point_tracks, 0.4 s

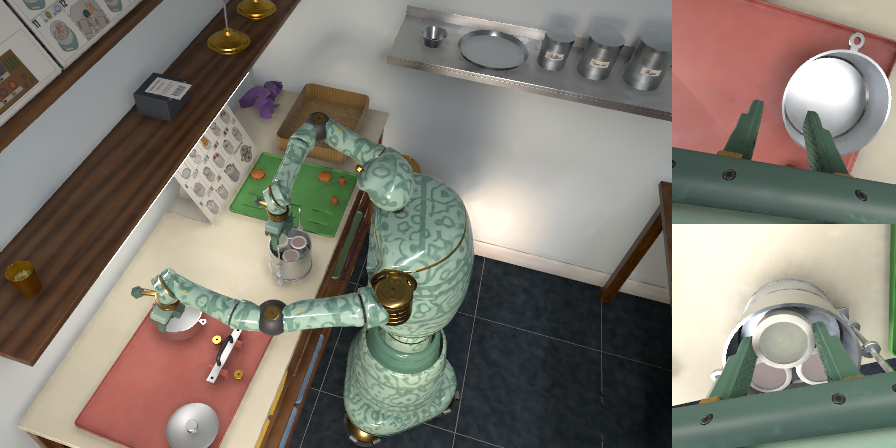R -184 52 1858, -3 66 75, 35 -69 63, 55. L -492 282 1636, -26 59 77, 31 -70 64, 40. Base. Camera 1556, 4 -66 -75
0: (277.5, 214.3, 1.768)
1: (274.3, 247.1, 1.834)
2: (283.8, 230.8, 1.882)
10: (167.0, 300.0, 1.544)
11: (170.9, 311.8, 1.655)
12: (160.4, 328.6, 1.616)
base: (0.000, 0.000, 0.000)

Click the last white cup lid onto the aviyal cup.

0: (277.2, 215.5, 1.772)
1: (274.8, 247.0, 1.841)
2: (283.0, 232.9, 1.882)
10: (166.8, 300.2, 1.545)
11: (170.8, 311.9, 1.656)
12: (160.3, 328.7, 1.617)
